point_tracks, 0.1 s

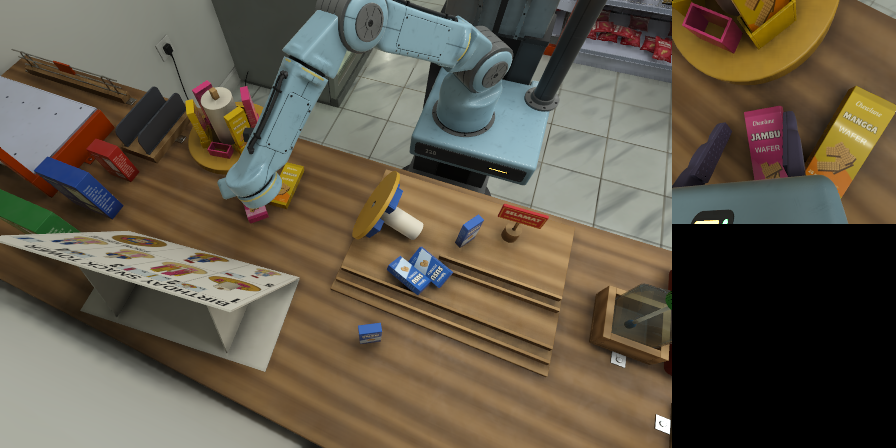R -184 -108 897, -18 -15 97, 94 -33 12, 63. Base. Camera 1604, -7 -48 -87
0: (254.2, 178.4, 0.780)
1: (238.2, 182.2, 0.892)
2: (272.7, 170.8, 0.902)
base: (0.000, 0.000, 0.000)

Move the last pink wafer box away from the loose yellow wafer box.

0: (254.8, 182.9, 0.793)
1: (238.9, 186.2, 0.905)
2: (272.9, 174.9, 0.915)
